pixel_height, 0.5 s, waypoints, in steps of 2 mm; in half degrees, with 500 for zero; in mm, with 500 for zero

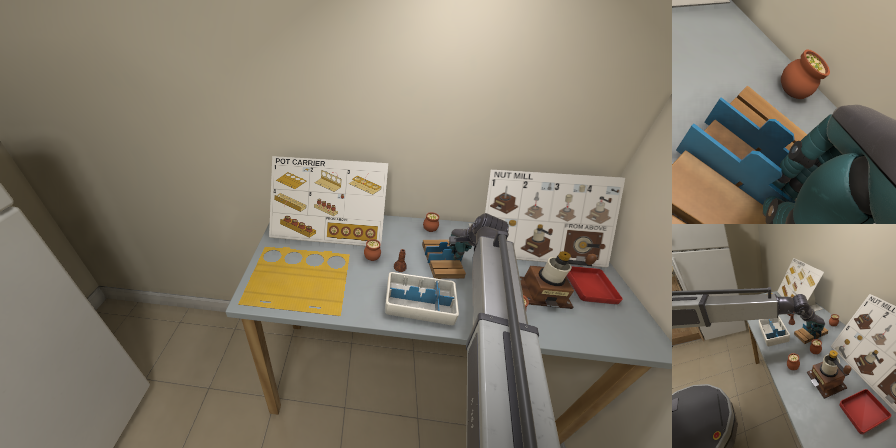R 399 734 779, 0 100 -1, -1 1 100, 0, tips 15 40 122, 23 54 121, 7 53 123, -9 30 75, -17 31 66. Camera 1577, 0 61 79, 100 0 0

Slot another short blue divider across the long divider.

R457243448500500500501t501512495i499496498m499492496r500498493l501499493
